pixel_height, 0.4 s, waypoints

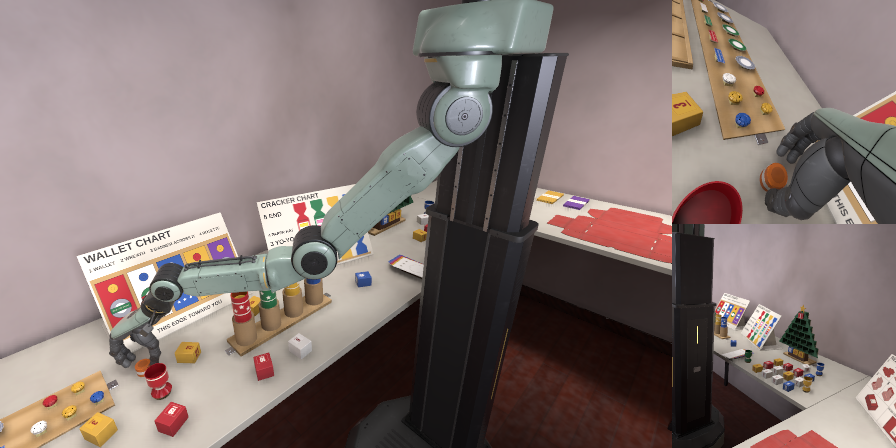R -515 684 673, 1 100 0, -99 1 11, 50, tips 19 22 149, 31 90 150, 8 91 150, -13 48 79. Base. Camera 727, -1 42 91, 100 2 0

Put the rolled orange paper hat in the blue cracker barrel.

R142364023500500500501i500499500r500500499 B500500500
